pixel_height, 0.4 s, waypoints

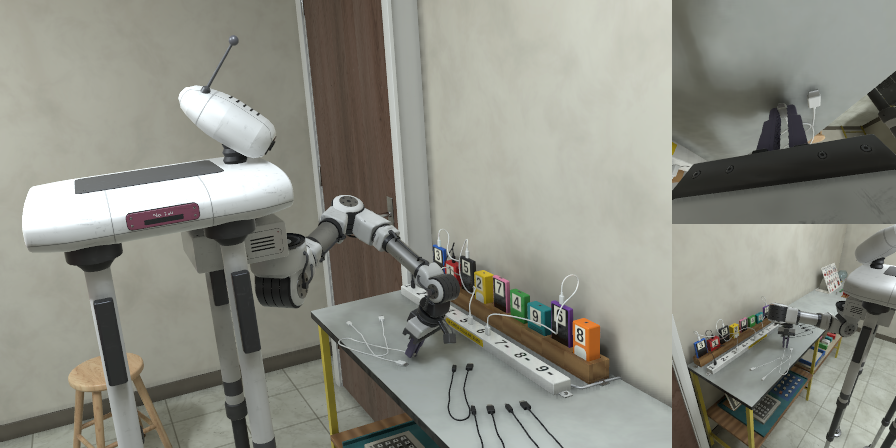R 125 798 1650, -36 87 34, -69 0 -73, 11. Base. Camera 822, -2 26 97, 100 10 0

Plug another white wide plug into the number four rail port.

R405324086500463500489 B500500500
